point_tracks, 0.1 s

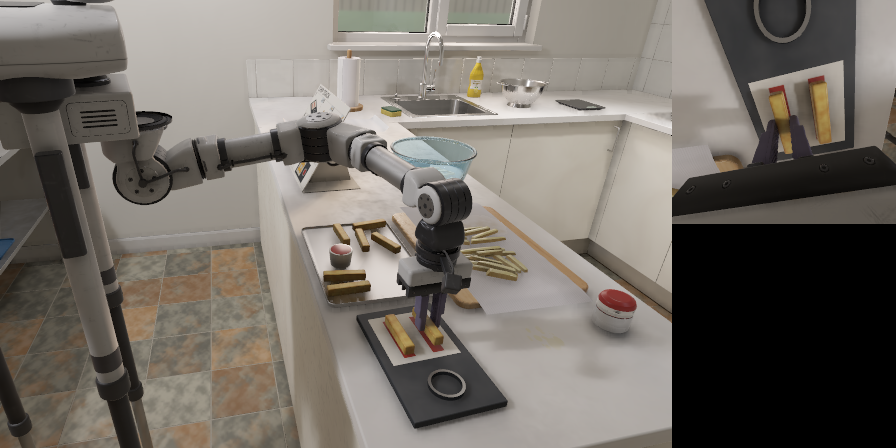R 158 166 805, -2 89 45, -96 11 -26, 17. Base. Camera 542, 3 -89 -45
0: (435.1, 259.8, 0.751)
1: (436.5, 317.9, 0.810)
2: (417.0, 321.5, 0.800)
base: (0.000, 0.000, 0.000)

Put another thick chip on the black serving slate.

0: (434.2, 264.0, 0.754)
1: (439.6, 320.9, 0.815)
2: (412.3, 325.9, 0.801)
